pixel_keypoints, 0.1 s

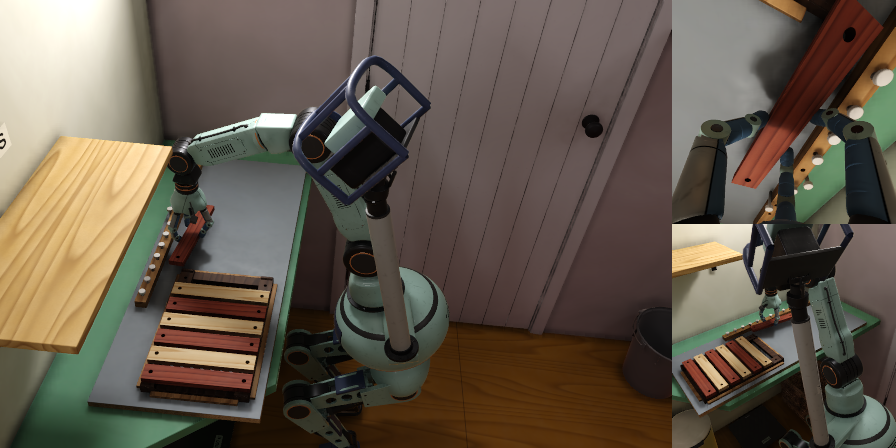R -397 20 1772, -7 76 65, -98 -18 11, 54, tips 0 -28 147, 31 23 148, -32 23 148. Base. Camera 1262, 6 -76 -65

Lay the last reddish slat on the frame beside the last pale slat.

R355461493369513496347511491t500514495i496491499m505493499 B500500500
